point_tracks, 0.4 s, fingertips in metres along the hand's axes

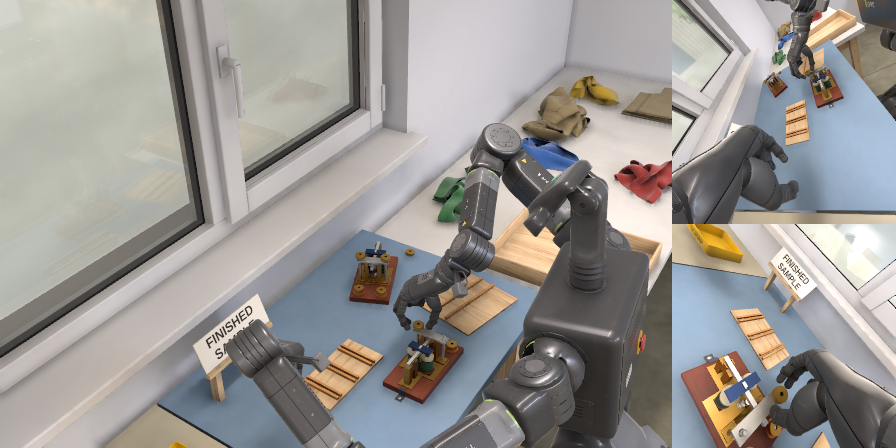R 181 218 1615, 4 84 55, -98 -7 18, 31, tips 15 24 124, 24 70 125, 6 70 125, -10 41 63, -22 39 57. L -79 302 1333, 4 83 55, -25 54 -80, 17, tips 15 -24 124, 15 -69 126, 7 -43 74, -10 -40 66, -21 -40 59. Base. Camera 1167, -4 -84 -54
0: (418.5, 279.1, 1.549)
1: (429.0, 323.6, 1.610)
2: (405.7, 321.4, 1.620)
3 thumb: (0.015, 0.024, 0.124)
4 index: (0.024, 0.070, 0.125)
5 middle: (0.006, 0.070, 0.125)
6 ring: (-0.010, 0.041, 0.063)
7 little: (-0.022, 0.039, 0.057)
10: (286.4, 340.0, 1.267)
11: (288.3, 396.9, 1.319)
12: (294.3, 382.3, 1.348)
13 thumb: (0.015, -0.024, 0.124)
14 index: (0.015, -0.069, 0.126)
15 middle: (0.007, -0.043, 0.074)
16 ring: (-0.010, -0.040, 0.066)
17 little: (-0.021, -0.040, 0.059)
base: (0.000, 0.000, 0.000)

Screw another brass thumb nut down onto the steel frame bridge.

0: (418.8, 279.4, 1.550)
1: (426.9, 318.6, 1.626)
2: (408.2, 327.4, 1.604)
4 index: (0.024, 0.070, 0.126)
5 middle: (0.007, 0.070, 0.125)
6 ring: (-0.010, 0.041, 0.066)
7 little: (-0.021, 0.039, 0.059)
10: (286.3, 340.1, 1.267)
11: (288.2, 397.0, 1.318)
12: (294.2, 382.3, 1.348)
14 index: (0.015, -0.068, 0.126)
15 middle: (0.006, -0.043, 0.073)
16 ring: (-0.010, -0.040, 0.065)
